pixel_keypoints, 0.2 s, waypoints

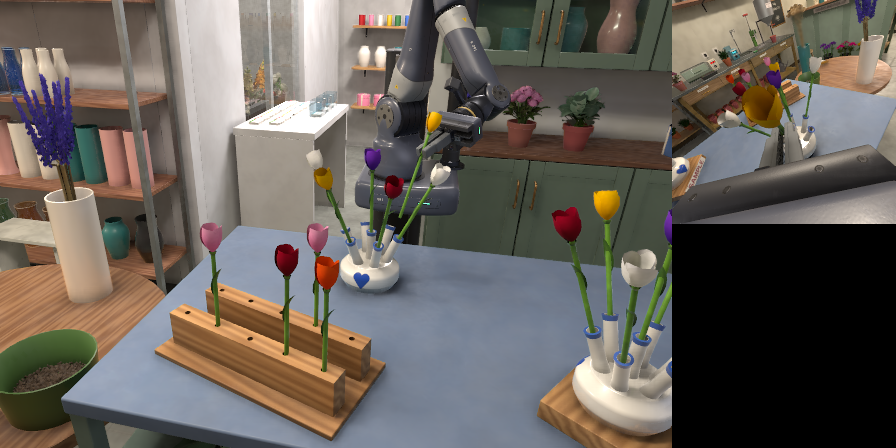R 184 -152 980, -73 56 -39, -62 -32 72, 6. Base. Camera 516, 2 -91 -41

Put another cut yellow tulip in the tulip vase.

R618354496587398494576393498 B500500500
